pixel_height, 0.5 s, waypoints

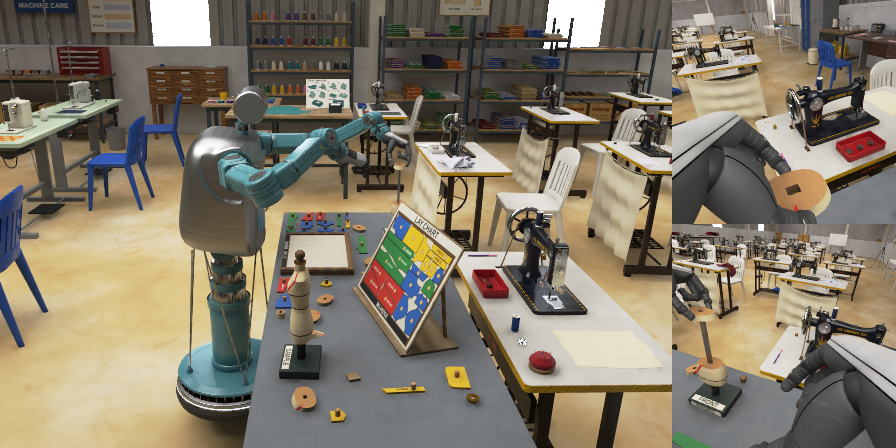R 68 518 1995, -1 81 58, 100 -1 2, 41, tips 15 8 125, 15 85 126, 6 43 74. L 256 543 2267, 1 81 -58, -100 1 0, 27, tips 16 -17 124, 15 -72 125, 6 -45 65. Base. Camera 854, 0 33 94, 100 -1 0

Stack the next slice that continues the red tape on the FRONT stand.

Rt500500500i500500500m500500500 L399172275500500500485t500494499i501506499m500501500 B500500500
